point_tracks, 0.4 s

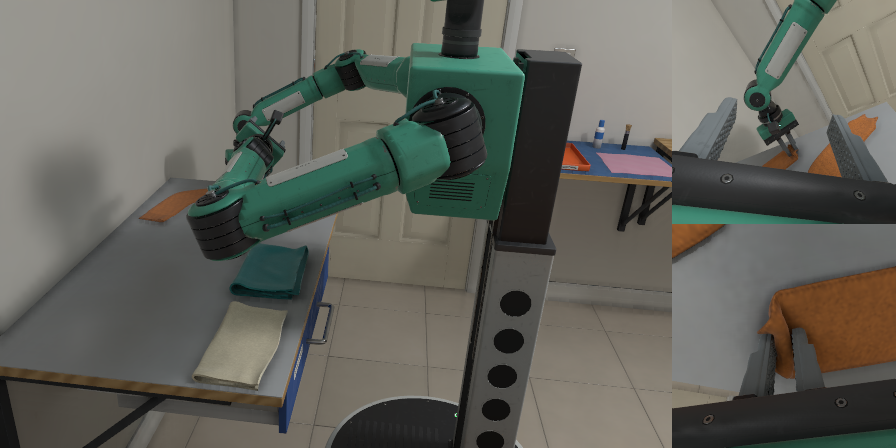R -297 -118 1965, -9 92 39, -94 5 -34, 16. L -173 -228 1541, 5 -40 91, 74 63 24, 80. Base. Camera 1523, 4 -91 -41
0: (243.3, 150.1, 1.918)
1: (247.7, 186.0, 1.971)
2: (236.6, 186.4, 1.959)
10: (258.3, 145.9, 1.431)
11: (281.3, 145.3, 1.553)
12: (250.6, 118.9, 1.529)
base: (0.000, 0.000, 0.000)

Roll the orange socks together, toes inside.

0: (243.9, 150.9, 1.920)
1: (245.8, 187.0, 1.970)
2: (237.3, 187.0, 1.960)
10: (258.2, 146.0, 1.431)
11: (281.1, 145.4, 1.553)
12: (250.4, 119.0, 1.529)
